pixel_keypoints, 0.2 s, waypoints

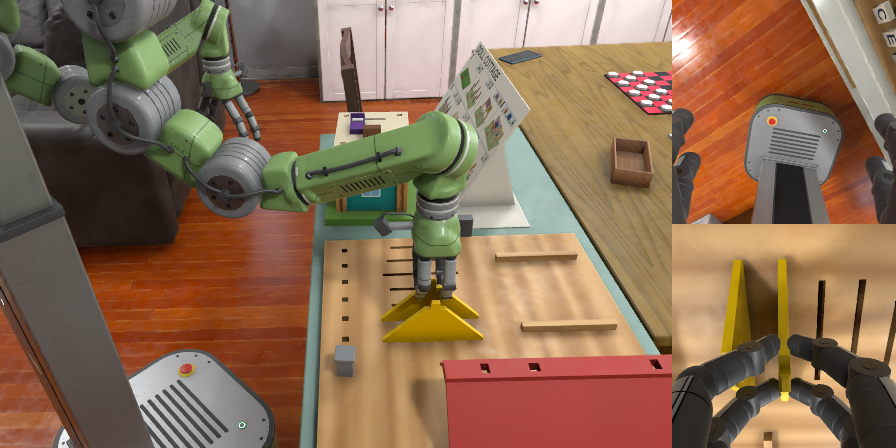R 152 101 876, 5 82 57, 1 -57 82, 2, tips 19 -9 146, 18 9 147, -18 9 146, -18 -9 146. L -255 -219 1302, 4 82 57, 82 30 -49, 126, tips 18 74 147, 18 -74 147, -18 -74 147, -18 74 147. Base. Camera 679, -4 -82 -57

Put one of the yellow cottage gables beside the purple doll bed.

R607436472603540476601530472t500517491i500474486m500477488r500521489 L384288500415371500371351500 B500500500
